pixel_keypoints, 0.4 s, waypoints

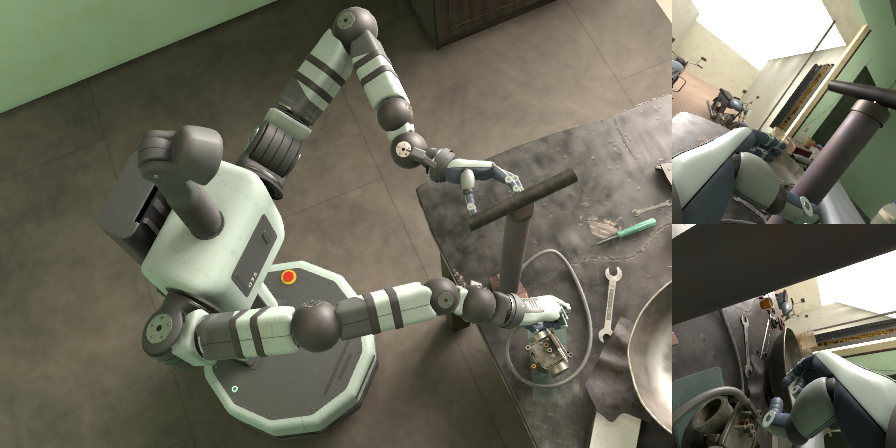R 416 197 1569, 47 60 65, 86 -46 -21, 9, tips 14 24 90, 15 55 92, 5 37 62, -8 34 55. L 289 -36 1471, 37 84 -38, -91 42 3, 75, tips 12 5 104, 17 -83 106, 3 -83 105, -11 -84 102. Camera 2584, -15 -38 -91

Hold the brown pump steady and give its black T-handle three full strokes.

R698576440710636443728624442t500500500i500500500m500500500r500500500 L630350441636451439684418439t500500500i500500500m500500500r500500500
